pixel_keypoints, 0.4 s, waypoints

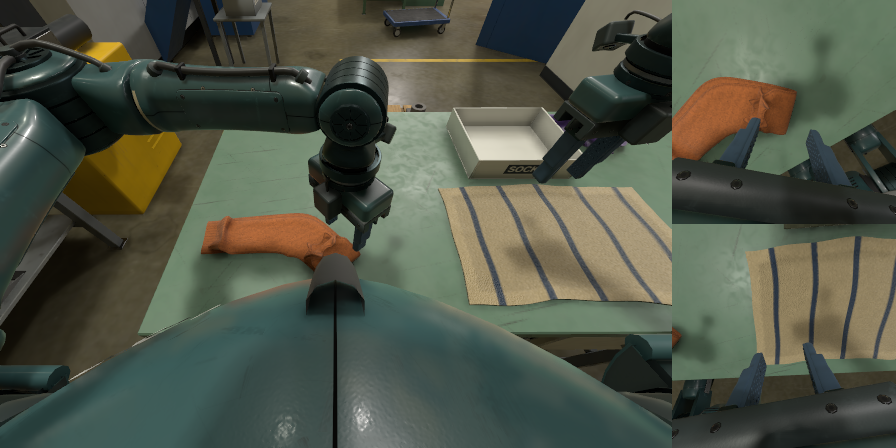R 317 -75 357, 0 57 82, 98 -14 10, 45. L 14 8 407, -1 58 82, 65 63 -43, 56. Base. Head 0 54. Camera 1266, 0 -58 -81

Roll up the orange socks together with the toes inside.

R809288501 L533514559520569607494516542 B500500500
